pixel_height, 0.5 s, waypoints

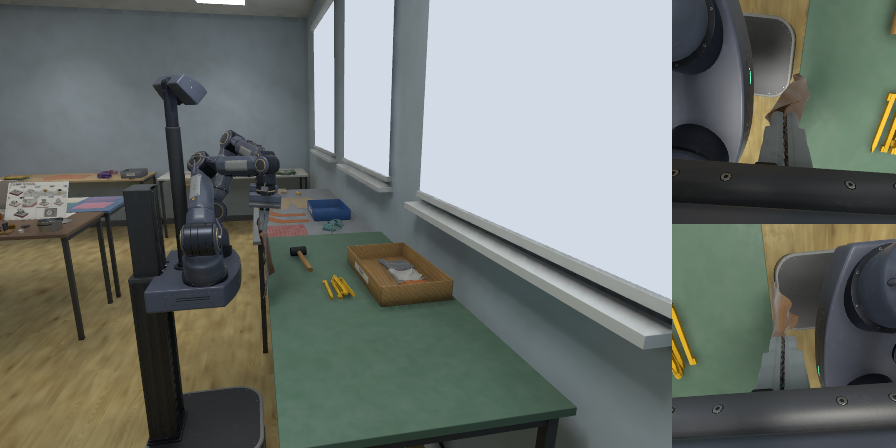R -262 376 1423, -10 100 -2, -98 -10 -19, 2. L -304 376 1631, -10 99 -1, 97 10 20, 2. Base. Camera 688, 0 25 97, 100 0 0

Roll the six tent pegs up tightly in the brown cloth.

R263233286500500500498 L261219285500500499498 B499500500
